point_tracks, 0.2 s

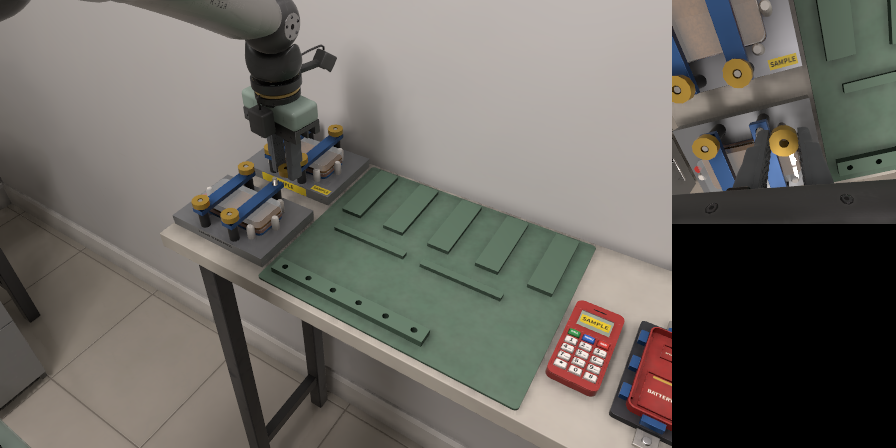R -75 -87 850, 4 75 66, 72 43 -54, 24. Base. Camera 1439, -4 -75 -66
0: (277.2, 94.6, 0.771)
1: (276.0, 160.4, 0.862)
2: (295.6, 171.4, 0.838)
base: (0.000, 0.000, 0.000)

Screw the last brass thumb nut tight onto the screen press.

0: (264.7, 95.3, 0.785)
1: (269.1, 162.8, 0.869)
2: (278.3, 167.4, 0.859)
